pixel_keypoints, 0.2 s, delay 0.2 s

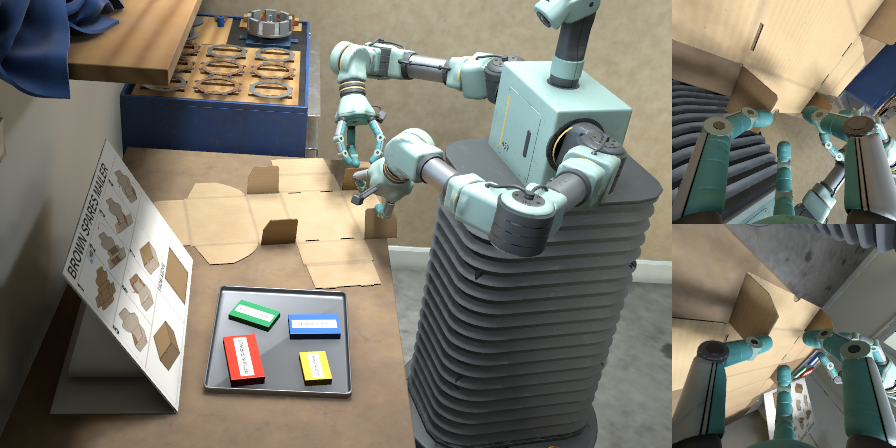R 51 -143 1872, 8 99 -15, 22 -16 -96, 43, tips 0 -23 143, 28 17 147, -28 16 146. L 88 -58 1741, -20 31 93, -90 -43 -5, 43, tips 0 33 147, 21 -11 144, -28 -16 147. Base. Camera 1787, 8 -85 -52

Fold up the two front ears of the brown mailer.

R519365493520447495528436490t500486504i500500500m500500500 L548439533519457531548477532t500500500i509494503m499500500 B500500500
